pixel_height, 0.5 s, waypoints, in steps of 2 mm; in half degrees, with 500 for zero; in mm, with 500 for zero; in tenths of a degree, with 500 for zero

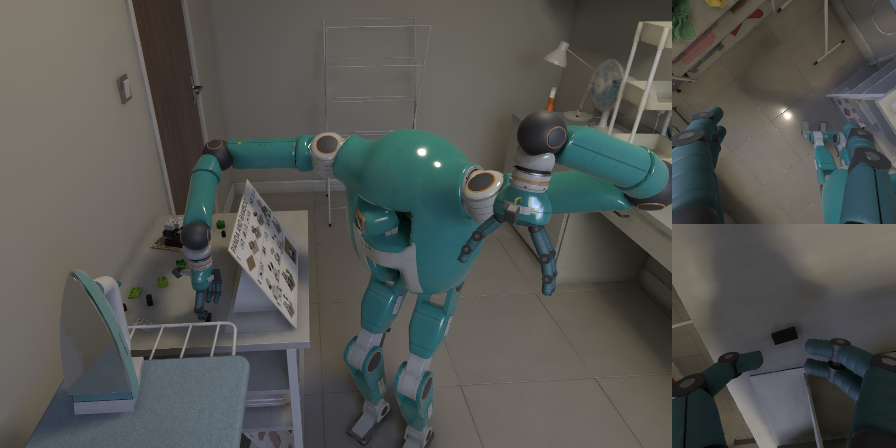R -358 833 998, 0 100 0, 10 0 100, 40, tips 0 -29 130, 12 28 131, -12 28 131. L 288 466 658, -13 98 -18, -80 0 60, 126, tips 0 75 145, 12 -74 147, -12 -74 147. Base. Camera 1618, 0 49 87, 100 1 0

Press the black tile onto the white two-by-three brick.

R210317375500501499500t500500500i500501500m500501500 L504268576501500500500 B501500500
